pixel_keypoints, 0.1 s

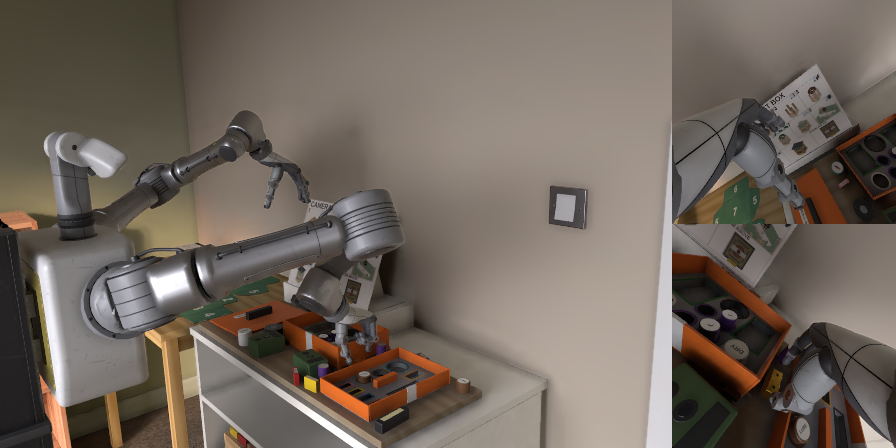R 53 305 1399, 12 95 29, 72 -29 63, 31, tips 13 18 134, 16 84 135, 7 47 80, -11 43 71. L -133 -63 1621, 4 98 21, -79 16 -59, 104, tips 9 10 133, 25 -112 135, 6 -113 135, -11 -113 131. Base. Camera 665, -4 -98 -21

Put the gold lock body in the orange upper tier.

R515622500515696502528684499t500500500i500500500m500500500r500500500 L449400499 B500500500
